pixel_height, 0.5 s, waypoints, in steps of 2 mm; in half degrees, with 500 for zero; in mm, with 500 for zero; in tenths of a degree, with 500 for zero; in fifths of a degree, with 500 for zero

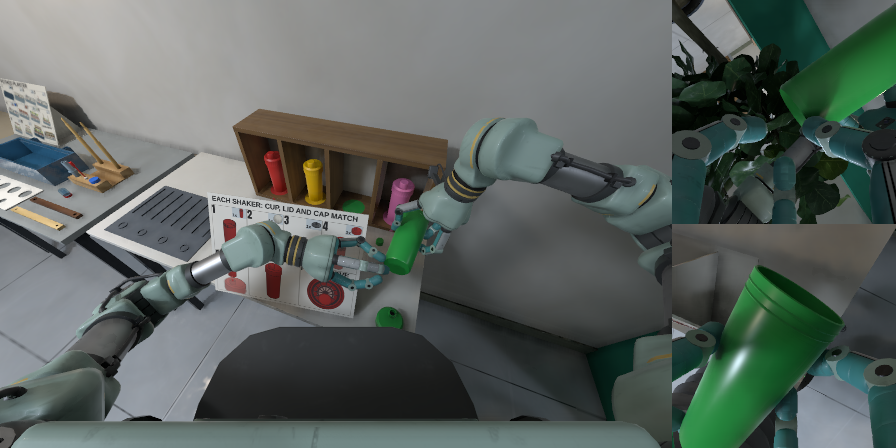R 186 399 316, -19 98 9, 88 21 -43, 52, tips 0 -54 146, 16 16 143, -21 14 144. L 84 391 230, 98 17 -14, 15 -6 99, 31, tips 0 25 147, 20 -12 147, -20 -11 147. Base. Head 0 48. Camera 1444, 0 75 67, 100 0 0

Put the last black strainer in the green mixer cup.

R430250520494541504484t500531494i507481498m502483496 L382268526504475497481t500485493i500500500m500500500 B500499500 E501500
